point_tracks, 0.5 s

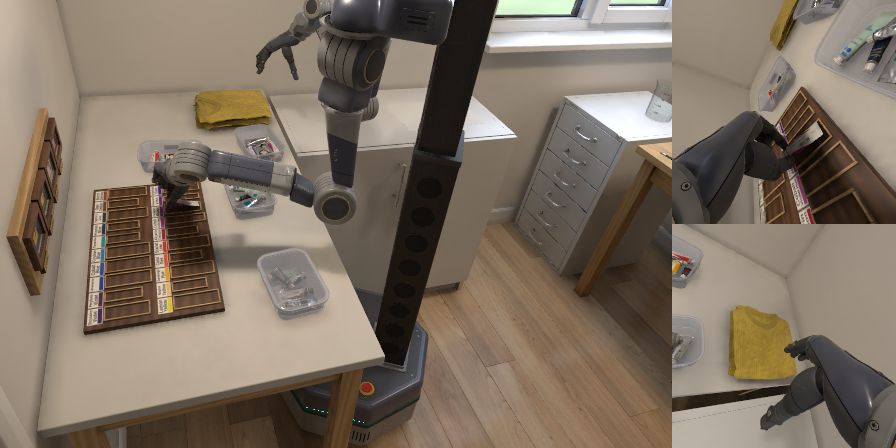R -181 -468 1595, -9 78 62, -97 -21 13, 96, tips 15 -12 123, 21 106 124, 4 106 125, -13 107 122, -28 104 102. L -398 -56 1229, -46 70 55, 25 69 -68, 1, tips 16 -38 124, 16 -61 125, 7 -45 63, -10 -43 56, -22 -42 51. Base. Camera 804, 9 -77 -63
0: (277.4, 33.2, 1.520)
1: (294.6, 75.4, 1.587)
2: (258.9, 68.8, 1.602)
3: (0.015, -0.012, 0.123)
4: (0.021, 0.106, 0.124)
5: (0.004, 0.106, 0.125)
6: (-0.013, 0.107, 0.122)
7: (-0.028, 0.104, 0.102)
10: (183.8, 161.2, 1.164)
11: (168.8, 202.4, 1.223)
12: (168.6, 196.7, 1.236)
13: (0.016, -0.038, 0.124)
14: (0.016, -0.061, 0.125)
15: (0.007, -0.045, 0.063)
16: (-0.010, -0.043, 0.056)
17: (-0.022, -0.042, 0.051)
base: (0.000, 0.000, 0.000)

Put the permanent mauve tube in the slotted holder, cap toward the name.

0: (277.3, 33.2, 1.520)
1: (294.5, 75.4, 1.587)
2: (258.8, 68.8, 1.602)
10: (184.3, 164.2, 1.169)
11: (169.5, 205.1, 1.227)
12: (169.1, 199.5, 1.241)
14: (0.016, -0.060, 0.125)
16: (-0.011, -0.043, 0.056)
17: (-0.021, -0.042, 0.052)
